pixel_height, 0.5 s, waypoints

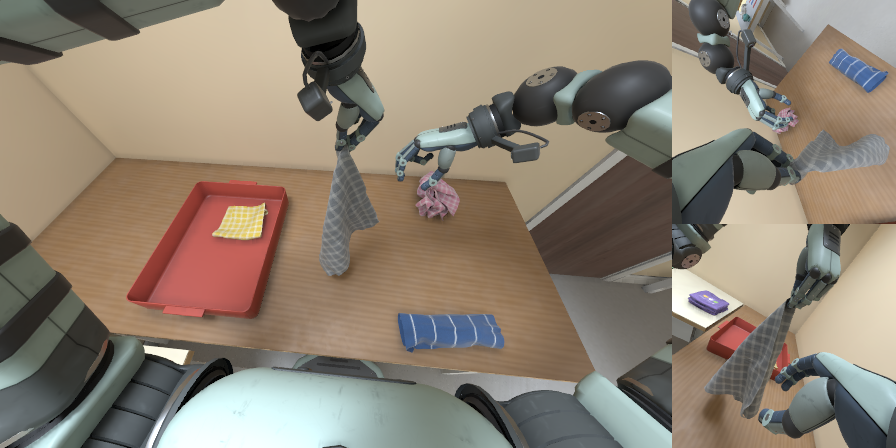R 147 300 311, -26 95 -19, -90 -16 41, 34, tips 13 16 104, 20 62 105, 5 63 105, -8 34 55. L 11 214 299, -32 93 16, -91 -26 -33, 0, tips 13 -35 106, 20 -44 106, 6 -39 106, -8 -36 47. Base. Head 5 55. Camera 638, 0 82 57, 100 0 0

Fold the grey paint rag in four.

R403179294501462494499t500500500i500500500m500500500r500500499 L343143424500500500501t502476490i496516493m497511493r500500500 B500500500
